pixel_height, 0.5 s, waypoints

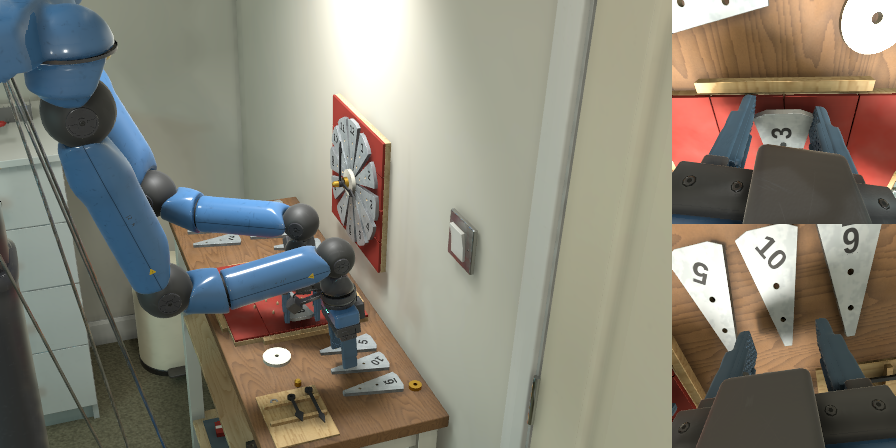R 26 1058 1430, 9 100 3, 33 0 -94, 59. L -62 1061 1566, 0 100 0, -99 0 -14, 53. Base. Camera 1106, 0 47 88, 100 -1 0

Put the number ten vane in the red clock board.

R344351047500500500482 L300313043500501500491 B500500500
